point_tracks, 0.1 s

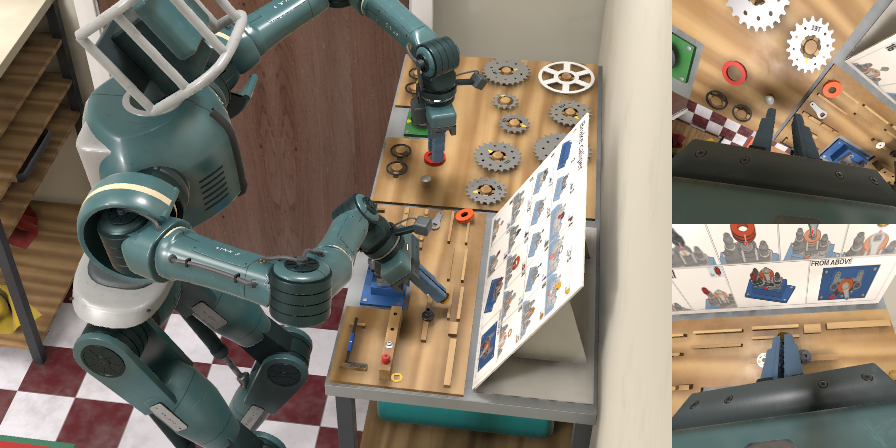R 174 117 1919, 69 62 39, -6 58 -82, 4. L 188 -138 2106, 4 74 67, 16 65 -74, 24. Base. Camera 1428, -5 -74 -67
0: (389.9, 248.6, 1.873)
1: (436.5, 286.9, 1.929)
2: (436.7, 295.6, 1.910)
10: (436.1, 97.1, 2.026)
11: (437.6, 156.5, 2.090)
12: (432.2, 142.4, 2.122)
base: (0.000, 0.000, 0.000)

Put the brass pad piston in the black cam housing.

0: (387.4, 227.8, 1.848)
1: (432.6, 268.7, 1.906)
2: (432.6, 276.1, 1.890)
10: (436.0, 97.2, 2.026)
11: (437.5, 156.6, 2.090)
12: (432.1, 142.5, 2.122)
